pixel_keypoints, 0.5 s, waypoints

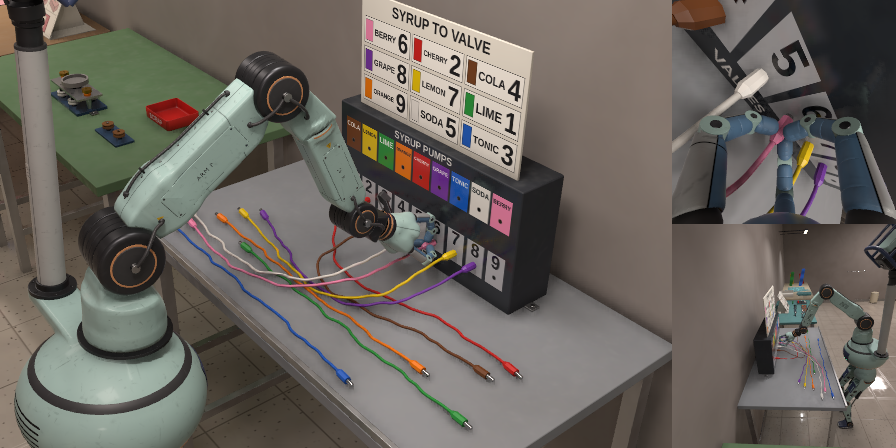R 203 42 1898, 67 24 70, 73 -8 -68, 10, tips 0 -15 133, 7 4 128, -13 8 133. Base. Camera 1101, 0 -85 -52

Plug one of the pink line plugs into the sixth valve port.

R555516501582531504600529497t500492500i514507505m493503499 B500500500
